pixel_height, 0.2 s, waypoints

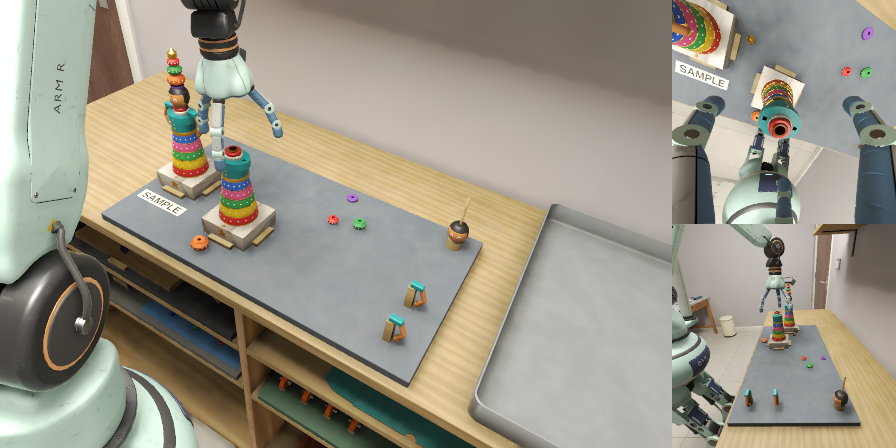R -150 452 716, 7 100 -5, 79 -9 -60, 142, tips 0 -80 147, 69 40 147, -69 40 147. Base. Camera 678, 4 67 75, 100 -7 0

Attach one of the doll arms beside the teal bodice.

R270143247502484502455t500519500i477486500m525486500 B500500500
